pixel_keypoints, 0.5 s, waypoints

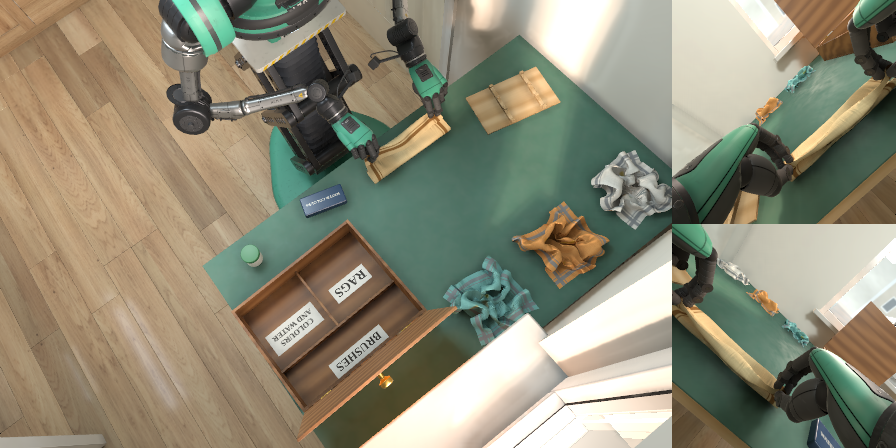R 91 -185 1498, 31 56 77, 63 49 -61, 0, tips 16 41 122, 23 54 125, 6 54 124, -10 43 56, -22 42 51. L 258 -308 1522, 31 54 78, -38 -68 63, 0, tips 16 -44 122, 23 -57 124, 6 -55 124, -10 -43 56, -22 -42 51. Base. Camera 2203, -12 -33 -93

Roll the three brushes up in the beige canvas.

R517350519529395516533399515t500505498i499497498m500498499r500500500l501499500 L581283519589330515593336514t500496499i500501499m500502499r500500500l500500500 B500500500
